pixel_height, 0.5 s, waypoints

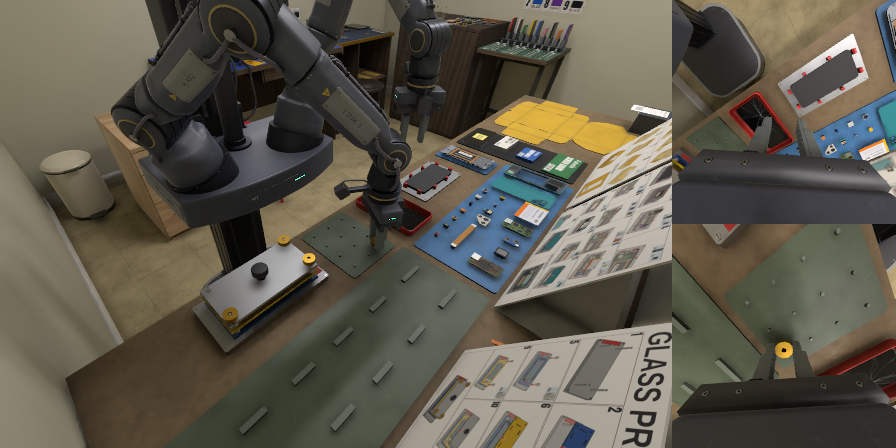R 100 502 530, 0 100 0, -26 0 96, 23. L 200 362 764, 0 100 -1, 99 0 12, 35. Base. Camera 533, 1 65 76, 100 -1 0

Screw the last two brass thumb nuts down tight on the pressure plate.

R361219106500481500491 L400148162500457501500
